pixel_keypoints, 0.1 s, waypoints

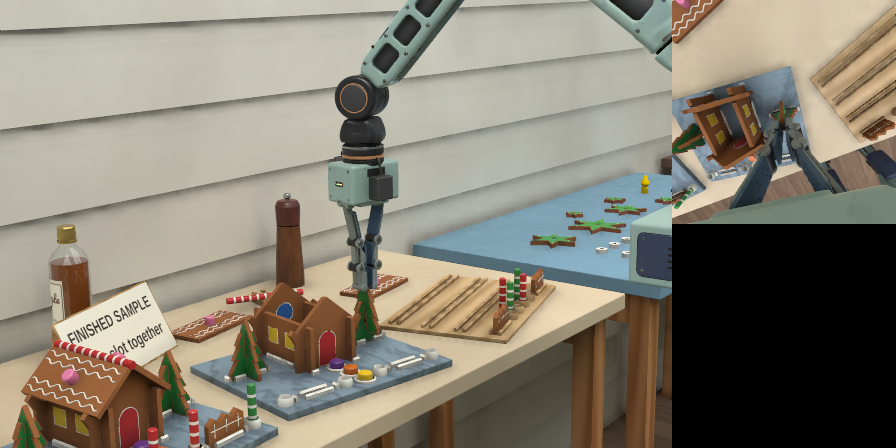R 45 82 1626, 2 98 21, 78 -15 61, 7. Base. Camera 549, -3 -98 -22

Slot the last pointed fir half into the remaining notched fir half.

R526480502520595502535590504 B500500500
